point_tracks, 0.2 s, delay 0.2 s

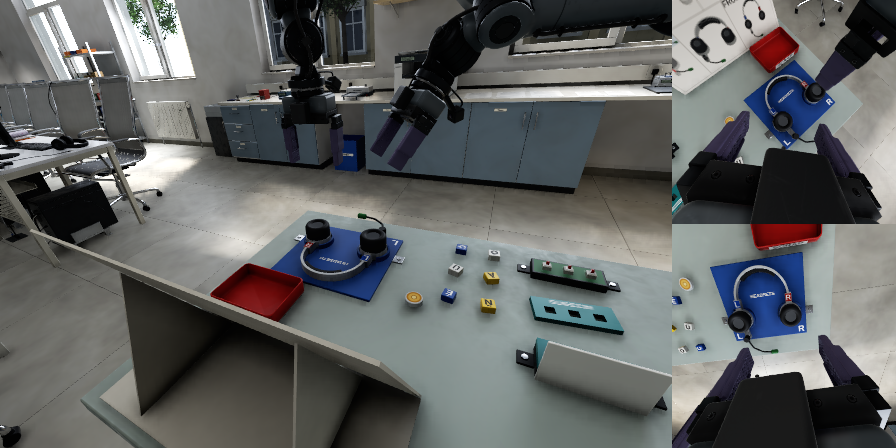R -43 -141 642, 9 87 49, -91 -14 40, 94. L 98 -133 582, -51 81 29, -20 -44 88, 94. Base. Camera 412, -8 -87 -49
0: (307.1, 95.3, 0.584)
1: (339.1, 157.5, 0.619)
2: (291.7, 155.0, 0.665)
10: (423.4, 95.2, 0.547)
11: (376.9, 147.1, 0.632)
12: (397.5, 161.4, 0.532)
base: (0.000, 0.000, 0.000)

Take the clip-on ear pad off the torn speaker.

0: (307.2, 95.4, 0.584)
1: (339.1, 157.5, 0.619)
2: (291.7, 155.0, 0.665)
10: (424.6, 98.7, 0.550)
11: (378.9, 149.1, 0.639)
12: (398.8, 165.6, 0.540)
